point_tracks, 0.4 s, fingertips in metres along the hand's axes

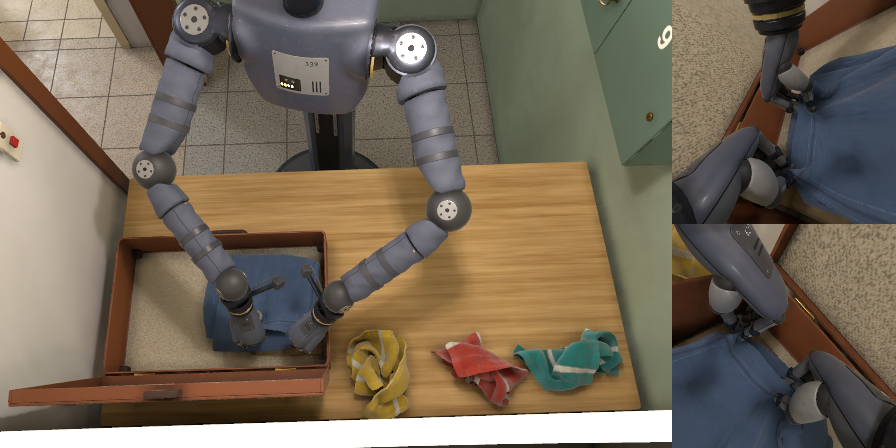R -199 266 1342, -3 17 98, 24 96 -16, 0, tips 18 42 123, 22 55 127, 3 50 127, -13 47 122, -28 87 110. L -83 283 1334, 1 36 93, 79 -58 22, 0, tips 13 -37 122, 21 -48 125, 4 -44 124, -12 -46 122, -28 -49 109. Base. Camera 1402, -2 -35 -94
0: (251.9, 327.3, 1.224)
1: (257.0, 322.3, 1.344)
2: (258.7, 330.0, 1.341)
3 thumb: (0.018, 0.042, 0.123)
4 index: (0.022, 0.055, 0.127)
5 middle: (0.003, 0.050, 0.127)
6 ring: (-0.013, 0.047, 0.122)
7 little: (-0.028, 0.087, 0.110)
10: (299.2, 325.1, 1.222)
11: (305.7, 331.0, 1.336)
12: (299.4, 335.8, 1.331)
13 thumb: (0.013, -0.037, 0.122)
14 index: (0.021, -0.048, 0.125)
15 middle: (0.004, -0.044, 0.124)
16 ring: (-0.012, -0.046, 0.122)
17 little: (-0.028, -0.049, 0.109)
base: (0.000, 0.000, 0.000)

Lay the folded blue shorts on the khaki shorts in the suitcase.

0: (251.3, 330.8, 1.228)
1: (257.1, 327.4, 1.347)
2: (258.6, 335.1, 1.343)
3 thumb: (0.021, 0.079, 0.099)
4 index: (0.019, 0.026, 0.112)
5 middle: (0.005, 0.035, 0.117)
6 ring: (-0.013, 0.048, 0.122)
7 little: (-0.028, 0.088, 0.110)
10: (302.1, 325.4, 1.230)
11: (307.3, 332.4, 1.343)
12: (300.9, 337.0, 1.338)
13 thumb: (0.021, -0.071, 0.102)
14 index: (0.017, -0.023, 0.111)
15 middle: (0.005, -0.034, 0.118)
